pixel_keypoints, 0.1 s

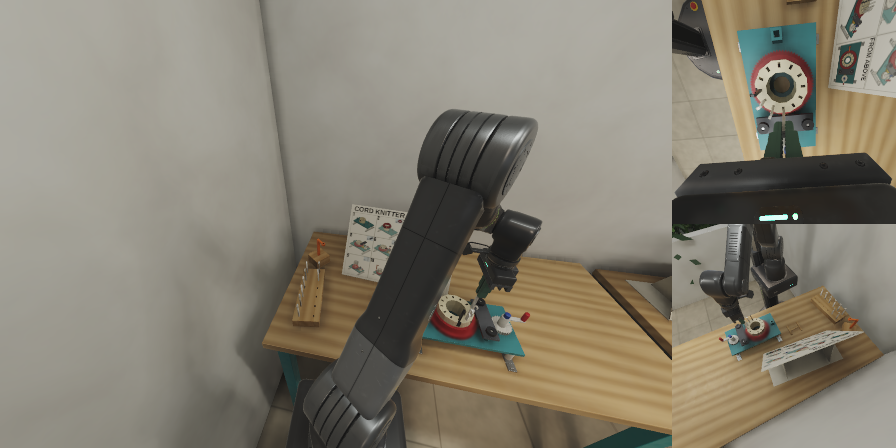R 420 196 661, -1 82 58, 20 -56 80, 4. Base. Camera 1562, 0 -82 -57

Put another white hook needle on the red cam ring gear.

R660556505644605508642598498 B500500500
